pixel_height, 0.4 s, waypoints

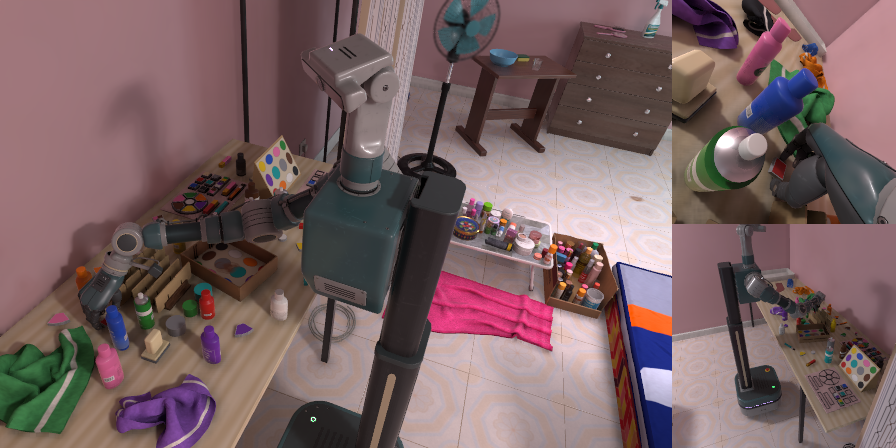R -491 973 801, -13 99 6, -46 0 -89, 17, tips 15 24 124, 15 69 126, 6 43 74, -10 40 66, -21 39 59. Base. Camera 988, 5 61 79, 100 -9 0

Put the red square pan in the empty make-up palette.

R106319016500500500496t501504500i500498500m500500500r500500500l500500500 B500500500
